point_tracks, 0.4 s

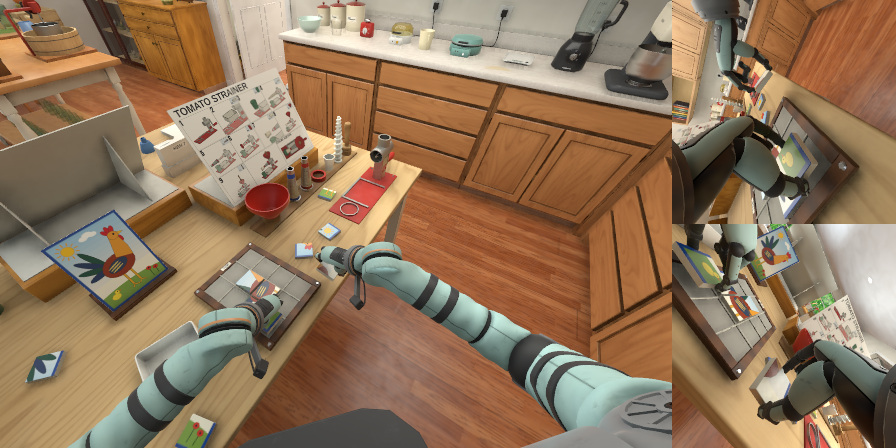R -16 106 684, -9 40 91, -83 -53 15, 32, tips 13 7 105, 12 67 105, 5 37 53. L -159 212 620, -28 52 81, -54 61 -58, 31, tips 13 -9 105, 13 -69 105, 5 -38 53. Base. Camera 645, 1 -69 -72
0: (332.7, 250.2, 0.575)
1: (337.4, 270.8, 0.680)
2: (320.3, 259.3, 0.688)
3: (0.013, 0.007, 0.105)
4: (0.012, 0.067, 0.105)
5: (0.005, 0.037, 0.053)
10: (270.1, 300.8, 0.523)
11: (257.6, 325.2, 0.605)
12: (273.1, 307.1, 0.635)
13: (0.013, -0.009, 0.105)
14: (0.013, -0.069, 0.105)
15: (0.005, -0.038, 0.053)
base: (0.000, 0.000, 0.000)

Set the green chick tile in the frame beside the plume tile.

0: (332.6, 250.2, 0.575)
1: (334.8, 269.0, 0.681)
2: (322.8, 260.9, 0.687)
3: (0.014, 0.020, 0.104)
4: (0.013, 0.056, 0.103)
10: (270.4, 301.9, 0.530)
11: (260.3, 323.6, 0.616)
12: (271.1, 310.9, 0.637)
13: (0.014, -0.021, 0.104)
14: (0.014, -0.058, 0.105)
